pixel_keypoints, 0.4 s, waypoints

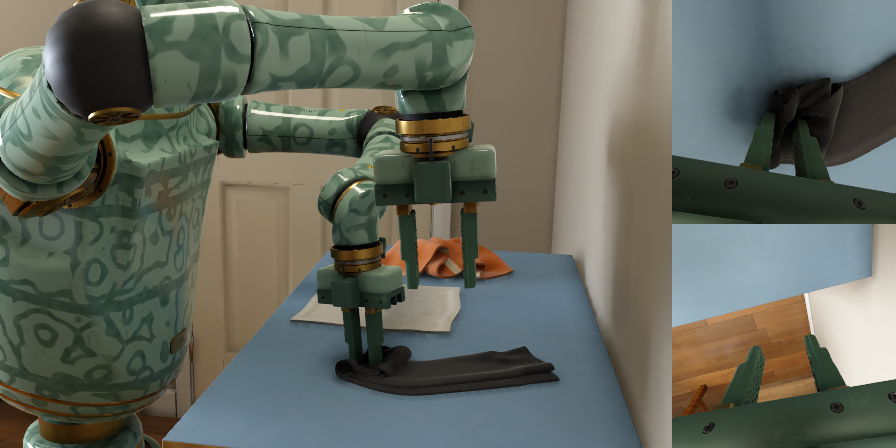R 101 49 773, 8 98 19, 98 -4 -21, 43. L 40 177 1088, 9 99 15, 82 1 -57, 20. Base. Camera 1217, 1 -98 -21

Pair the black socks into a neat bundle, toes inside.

R597389500 L526569496540699501525697493 B500500500
